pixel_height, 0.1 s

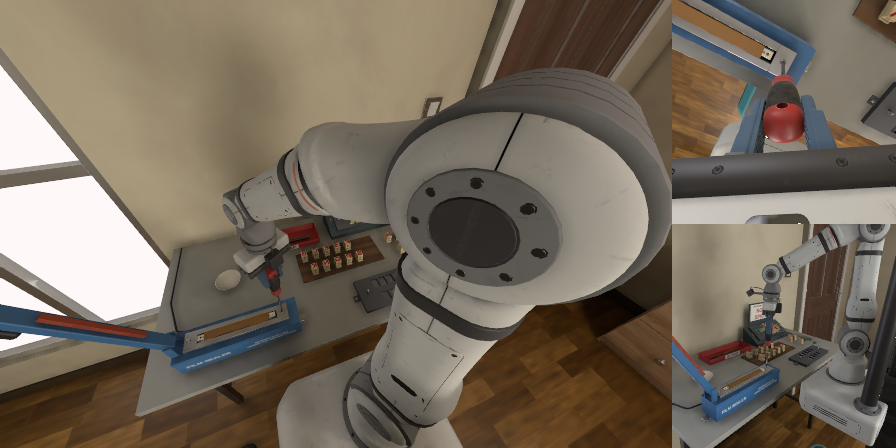R -158 468 321, -1 100 0, 62 0 79, 31. Base. Camera 724, 0 67 74, 100 0 0

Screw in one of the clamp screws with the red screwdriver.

R272277254500561500469 B500500500
